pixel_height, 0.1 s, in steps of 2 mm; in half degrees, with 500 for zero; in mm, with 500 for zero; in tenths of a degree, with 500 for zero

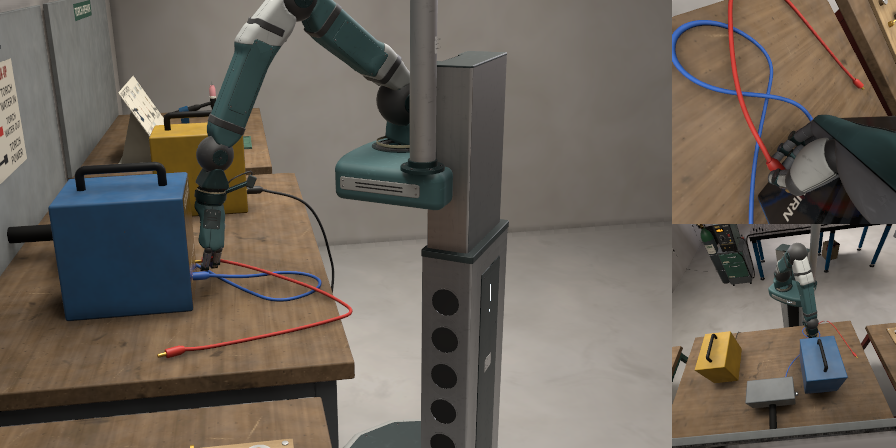R -290 599 1551, -26 81 52, 6 55 -83, 11, tips 15 35 124, 23 60 125, 4 61 125. Base. Camera 1507, -1 32 95, 100 3 0

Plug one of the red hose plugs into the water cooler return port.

R207257454500500500489t502529487i497481492m501491496 B500500500
